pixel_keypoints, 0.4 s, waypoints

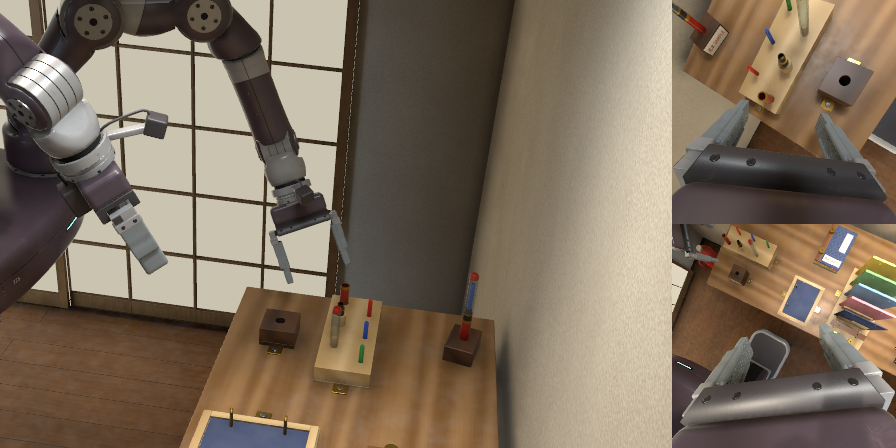R -240 19 1061, 32 71 63, 47 46 -75, 94. L -33 75 1523, 31 95 10, -95 31 -5, 94. Base. Camera 898, 7 -87 -49

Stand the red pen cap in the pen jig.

R256412500291489500319556500 L471468500480578467526542509 B500500500
